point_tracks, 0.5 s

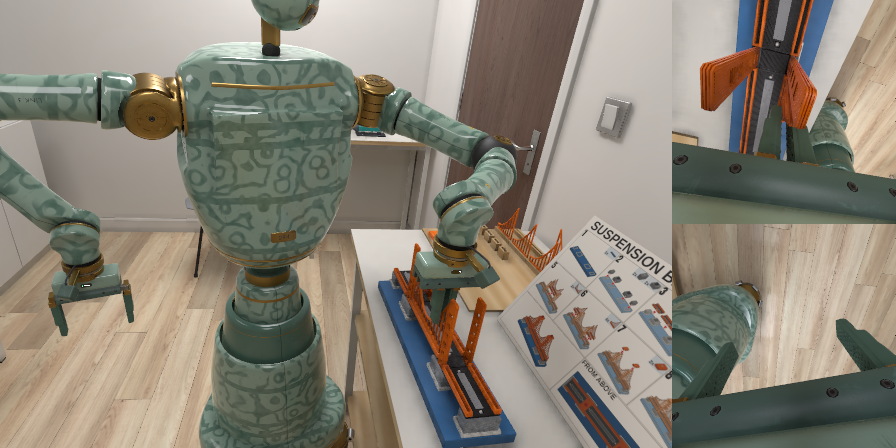R -491 202 863, -5 90 44, -91 13 -38, 110. L 187 163 750, -6 90 43, -99 1 -16, 8. Base. Camera 1376, 5 -90 -44
0: (84.9, 271.9, 0.810)
1: (131.7, 314.2, 0.887)
2: (60.3, 328.2, 0.838)
10: (451.2, 256.2, 0.698)
11: (431.9, 314.3, 0.748)
12: (446.4, 313.6, 0.752)
base: (0.000, 0.000, 0.000)

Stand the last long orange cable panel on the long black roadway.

0: (84.9, 271.8, 0.810)
1: (131.7, 314.1, 0.887)
2: (60.4, 328.1, 0.838)
10: (472.2, 211.7, 0.711)
11: (451.5, 271.6, 0.761)
12: (466.4, 271.1, 0.766)
